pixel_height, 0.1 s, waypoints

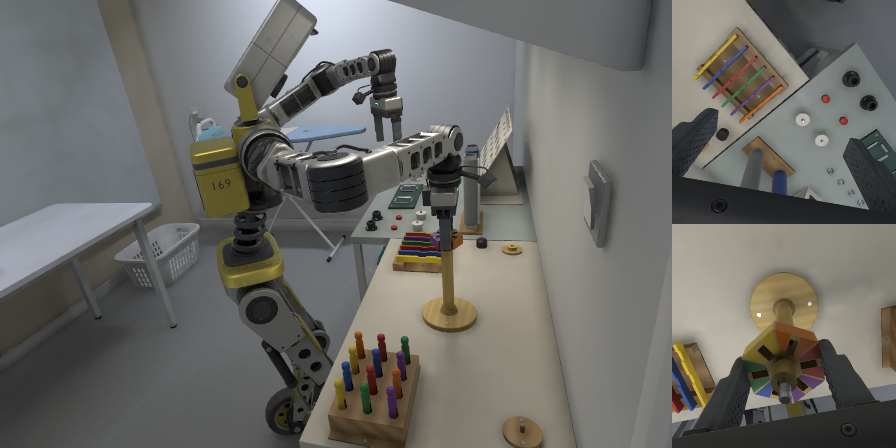R 181 423 824, 0 100 0, -30 0 -95, 57. L 110 290 1195, 0 100 0, -30 0 95, 110. Base. Camera 628, -5 40 91, 99 13 0

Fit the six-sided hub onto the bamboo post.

R446238200500500500490 L388140338 B500500500
